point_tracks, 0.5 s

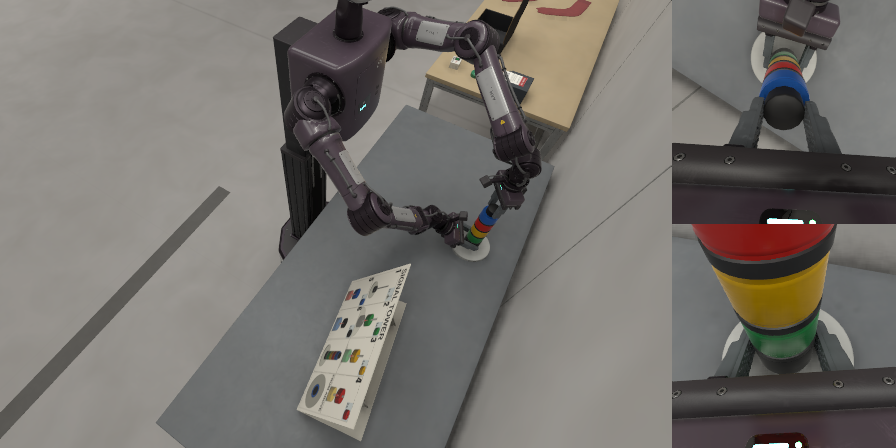R 486 56 1281, 84 38 38, -14 84 -53, 55. L 489 -47 1116, -3 53 85, -4 -85 53, 39. Base. Camera 1937, 3 -53 -85
0: (447.8, 226.2, 1.235)
1: (471.7, 229.9, 1.301)
2: (473.1, 248.2, 1.261)
10: (510.7, 183.3, 1.014)
11: (491.2, 199.8, 1.132)
12: (496.3, 215.6, 1.100)
base: (0.000, 0.000, 0.000)

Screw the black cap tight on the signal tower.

0: (447.9, 226.2, 1.235)
1: (472.0, 231.1, 1.298)
2: (473.2, 246.9, 1.263)
10: (510.8, 183.1, 1.013)
11: (490.1, 198.1, 1.134)
12: (497.4, 216.9, 1.097)
